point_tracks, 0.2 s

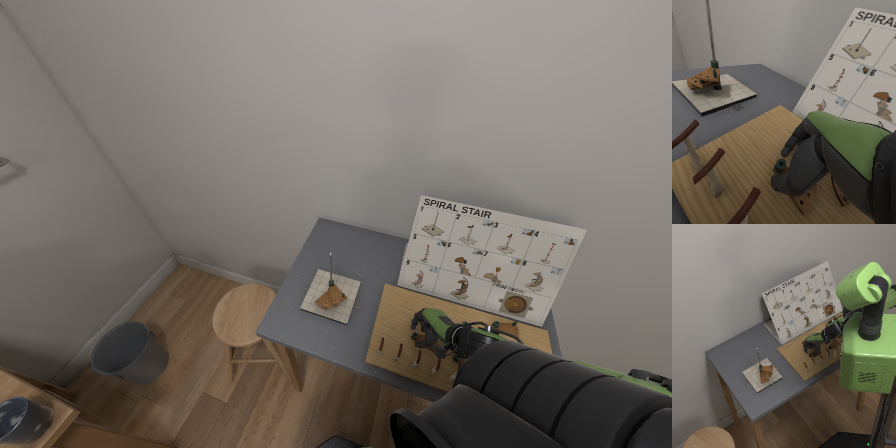R 221 303 742, -31 67 68, -3 -72 69, 18, tips 15 24 124, 15 70 125, 6 44 74, -10 40 66. Base. Head -29 46. Camera 774, 0 -70 -72
0: (440.5, 314.5, 0.661)
1: (417.1, 340.5, 0.729)
2: (413.9, 326.7, 0.755)
3: (0.015, 0.024, 0.124)
4: (0.015, 0.070, 0.125)
5: (0.006, 0.044, 0.074)
6: (-0.010, 0.040, 0.066)
base: (0.000, 0.000, 0.000)
head: (-0.499, 0.801)

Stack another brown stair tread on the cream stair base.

0: (440.2, 315.0, 0.661)
1: (416.7, 341.0, 0.730)
2: (413.6, 327.3, 0.756)
6: (-0.010, 0.040, 0.065)
